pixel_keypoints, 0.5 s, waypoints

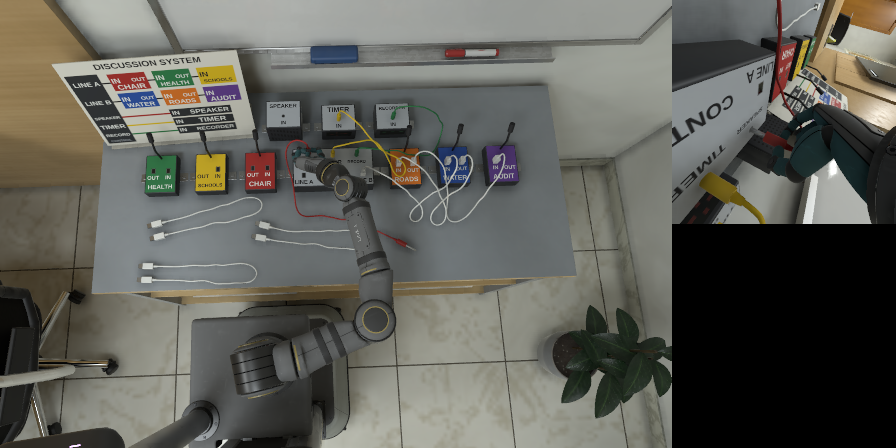R -76 -204 1267, -3 -72 70, -100 4 0, 3, tips 16 27 91, 17 48 92, 5 38 52. Base. Camera 1280, 2 -23 -97

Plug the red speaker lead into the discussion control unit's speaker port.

R471430506474386506468386506t501509496i500491494m500500500 B500501500
